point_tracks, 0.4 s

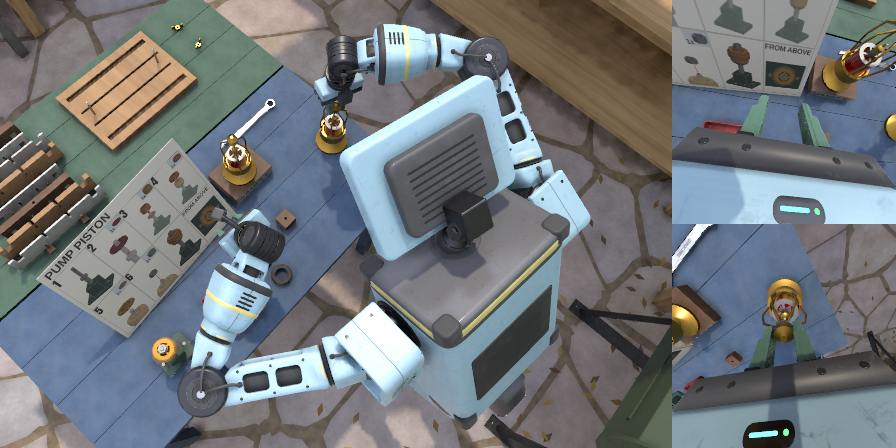R -1 -303 1393, -8 33 94, 88 -42 22, 25. L -253 4 1273, -50 -16 85, 68 -68 27, 42. Base. Camera 1407, 7 -32 -95
0: (338.5, 79.2, 1.280)
1: (326.9, 109.1, 1.389)
2: (342.3, 102.7, 1.398)
10: (246.3, 233.9, 1.171)
11: (237.8, 215.9, 1.281)
12: (218.4, 233.9, 1.265)
base: (0.000, 0.000, 0.000)

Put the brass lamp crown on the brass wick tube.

0: (338.2, 78.9, 1.281)
1: (328.3, 103.2, 1.396)
2: (341.1, 108.7, 1.393)
10: (246.5, 233.6, 1.171)
11: (238.0, 215.6, 1.281)
12: (218.6, 233.6, 1.265)
